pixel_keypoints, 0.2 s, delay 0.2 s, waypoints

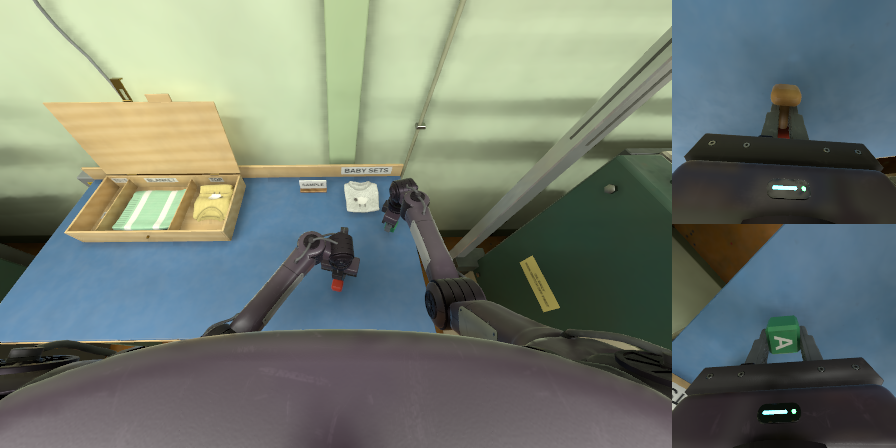R 210 2 867, 2 51 86, -52 74 -43, 39. L 14 169 762, 1 51 86, 97 20 -13, 13. Base. Head 0 57. Camera 785, 0 -54 -84

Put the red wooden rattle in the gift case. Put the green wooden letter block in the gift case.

R560468443555486451551502456 L496541454501563463494561461 B500500500
